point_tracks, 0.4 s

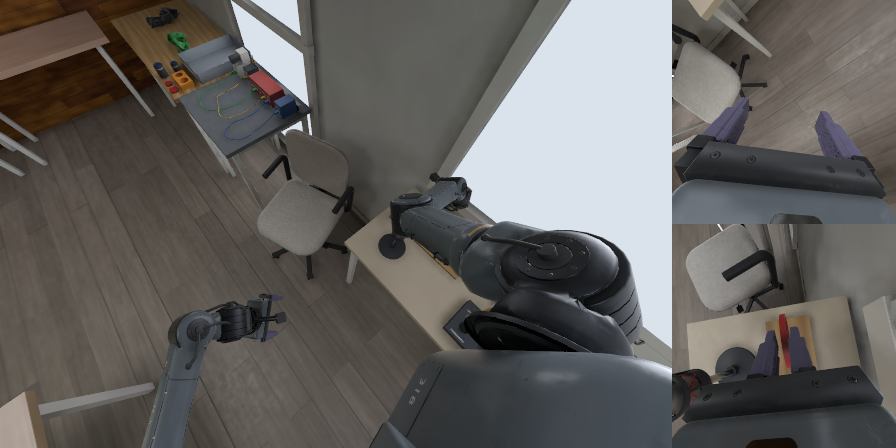R 345 -96 1030, -37 -2 93, 76 -58 29, 19. L -189 281 752, 25 25 93, -10 97 -24, 94. Base. Camera 1046, 0 -45 -89
0: (438.4, 198.1, 0.918)
1: (413.7, 202.9, 1.024)
2: (419.9, 197.7, 1.035)
10: (251.6, 318.3, 0.640)
11: (270.7, 333.8, 0.738)
12: (276.6, 294.8, 0.766)
base: (0.000, 0.000, 0.000)

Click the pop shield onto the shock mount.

0: (437.8, 198.0, 0.921)
1: (414.8, 201.4, 1.030)
2: (418.0, 198.8, 1.035)
10: (251.6, 318.2, 0.640)
11: (270.7, 333.8, 0.738)
12: (276.6, 294.8, 0.766)
